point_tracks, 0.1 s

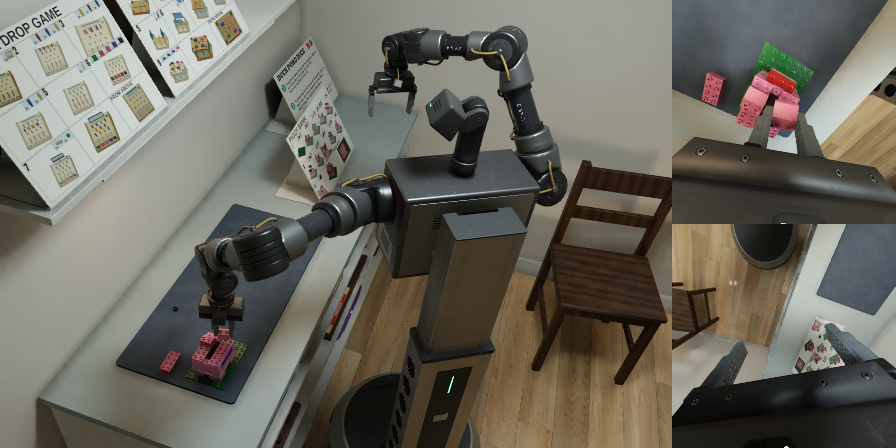R 163 -342 1886, -6 75 66, -97 10 -21, 110. L -300 287 1670, -6 75 65, 100 8 1, 31. Base. Camera 2266, 6 -75 -66
0: (393.9, 73.6, 1.808)
1: (409.4, 108.4, 1.900)
2: (368.3, 111.1, 1.873)
10: (220.4, 300.1, 1.591)
11: (232.5, 331.0, 1.670)
12: (213.6, 329.5, 1.670)
base: (0.000, 0.000, 0.000)

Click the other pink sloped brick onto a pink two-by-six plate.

0: (394.0, 73.6, 1.808)
1: (409.4, 108.4, 1.900)
2: (368.4, 111.1, 1.873)
10: (219.5, 301.2, 1.582)
11: (225.8, 332.2, 1.659)
12: (218.5, 330.7, 1.662)
